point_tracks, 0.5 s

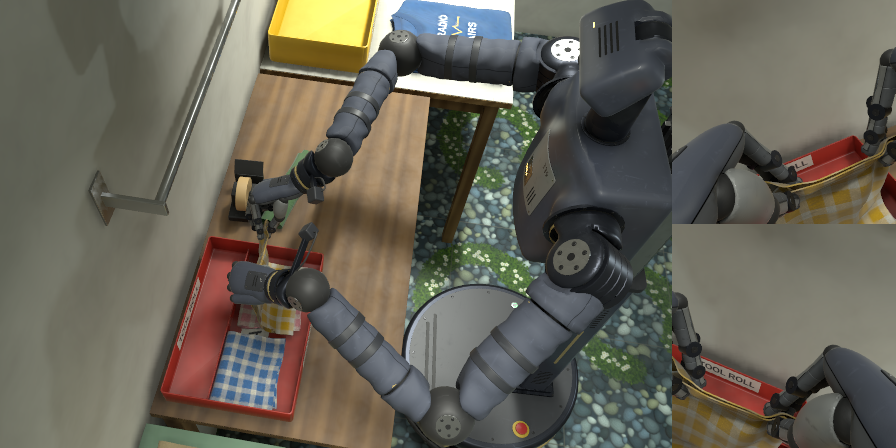R -148 15 1314, -21 79 58, -97 -22 -5, 0, tips 14 37 125, 25 48 125, 7 50 126, -10 43 56, -22 42 51. L -164 106 1265, -10 17 98, 97 22 6, 0, tips 14 -39 125, 25 -50 126, 6 -52 126, -10 -43 56, -22 -42 51. Base. Camera 2099, 3 -54 -84
0: (270.9, 181.3, 1.245)
1: (266.6, 231.4, 1.315)
2: (256.9, 229.2, 1.314)
3: (0.014, 0.037, 0.125)
4: (0.025, 0.048, 0.125)
5: (0.007, 0.050, 0.126)
6: (-0.010, 0.043, 0.056)
7: (-0.022, 0.042, 0.051)
10: (248.6, 271.3, 1.147)
11: (255.8, 278.5, 1.265)
12: (245.7, 276.3, 1.264)
13: (0.014, -0.039, 0.125)
14: (0.025, -0.050, 0.126)
15: (0.006, -0.052, 0.126)
16: (-0.010, -0.043, 0.056)
17: (-0.022, -0.042, 0.051)
base: (0.000, 0.000, 0.000)

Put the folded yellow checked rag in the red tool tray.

0: (268.6, 192.1, 1.276)
1: (258.7, 239.6, 1.344)
2: (249.4, 237.0, 1.342)
3: (0.017, 0.054, 0.120)
4: (0.022, 0.041, 0.122)
5: (0.006, 0.044, 0.123)
7: (-0.021, 0.042, 0.051)
10: (245.9, 280.6, 1.176)
11: (247.3, 285.5, 1.294)
12: (237.5, 282.9, 1.291)
13: (0.016, -0.055, 0.120)
14: (0.022, -0.043, 0.123)
15: (0.005, -0.044, 0.123)
17: (-0.021, -0.041, 0.051)
